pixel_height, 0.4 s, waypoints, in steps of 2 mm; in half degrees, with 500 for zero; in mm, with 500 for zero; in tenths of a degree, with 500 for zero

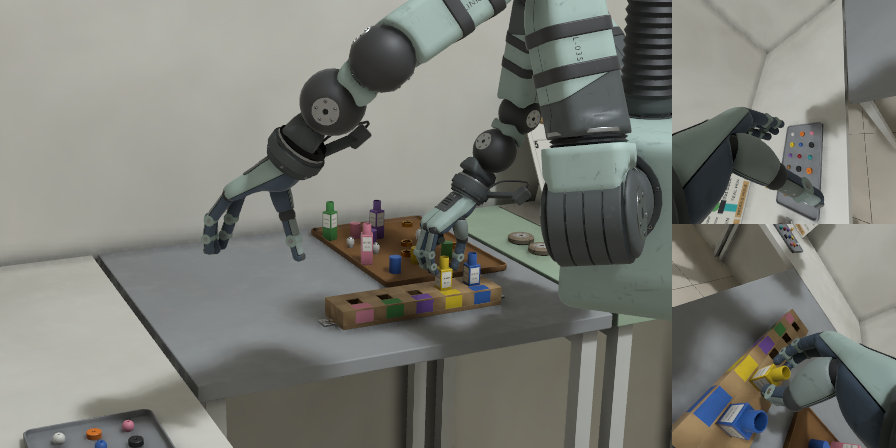R 175 577 1697, 1 100 1, -90 1 -43, 26, tips 13 21 104, 20 59 105, 5 59 105, -9 36 48. L -87 391 1210, 0 100 0, 92 0 -38, 81, tips 13 10 103, 18 -89 104, 3 -89 105, -11 -90 102. Base. Camera 1444, 0 29 96, 100 0 0

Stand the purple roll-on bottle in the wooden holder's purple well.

R440240452500507500505t500497500i500502500m500502500r500498507 L257247527500500500500 B500500500
